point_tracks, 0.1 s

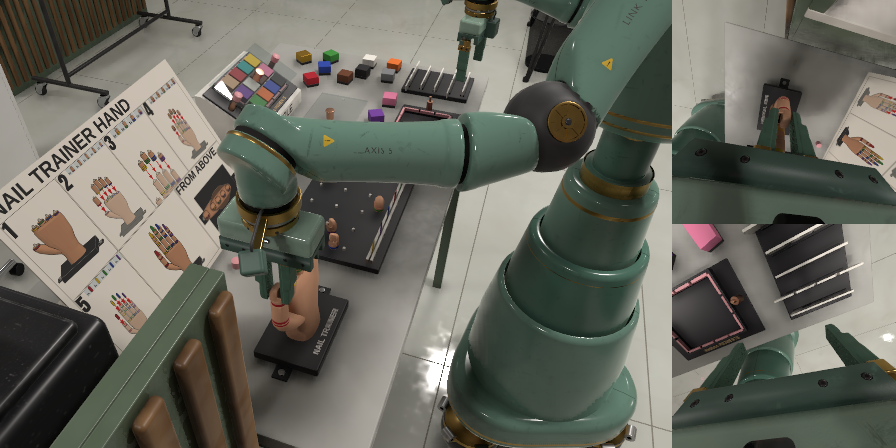R 308 -365 1294, -1 75 66, 49 -58 65, 110. L -73 81 697, -1 74 67, -94 -23 24, 17. Base. Camera 693, 1 -75 -67
0: (478.1, 12.2, 1.214)
1: (459.1, 75.7, 1.252)
2: (478.0, 53.5, 1.337)
10: (269.5, 215.7, 0.617)
11: (262.5, 284.9, 0.701)
12: (289.9, 292.5, 0.693)
base: (0.000, 0.000, 0.000)

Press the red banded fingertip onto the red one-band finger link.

0: (477.6, 12.3, 1.214)
1: (458.6, 75.7, 1.251)
2: (477.6, 53.5, 1.336)
10: (269.6, 217.5, 0.618)
11: (269.3, 288.0, 0.701)
12: (284.2, 292.1, 0.696)
